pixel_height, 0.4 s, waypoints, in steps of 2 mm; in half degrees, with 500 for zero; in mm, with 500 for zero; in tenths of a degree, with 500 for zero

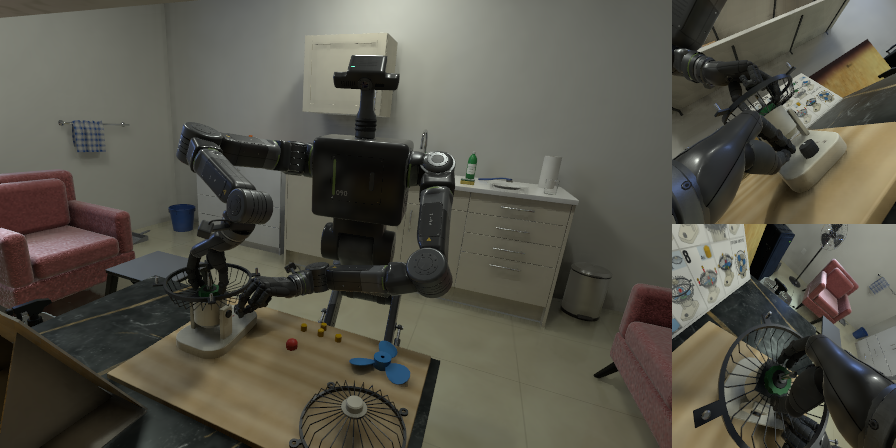R -261 365 711, 0 100 0, -90 0 43, 49, tips 11 14 124, 25 77 126, 6 78 126, -10 43 56, -22 42 51. L -203 463 770, -59 67 -45, 54 74 40, 0, tips 15 -48 122, 25 -50 126, 6 -51 125, -10 -42 58, -21 -41 53. Base. Camera 1267, 2 28 96, 100 -6 0

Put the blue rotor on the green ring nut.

R208263477500500500504t503499500i499504500m500502500r500498507l501497507 L258291416525500468500t501493498i498507497m500506496r500500499l500499498 B500500500
